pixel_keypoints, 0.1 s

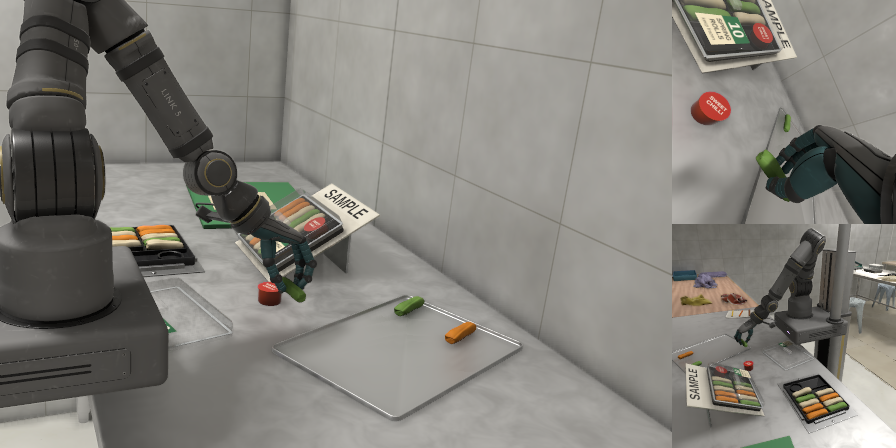R -73 92 1107, 13 98 13, 85 -18 49, 15, tips 12 26 105, 18 54 106, 3 54 105. Base. Camera 510, 9 -95 -30

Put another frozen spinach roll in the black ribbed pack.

R412455531421566538431560534t500504499i499497499m500500499 B500500500
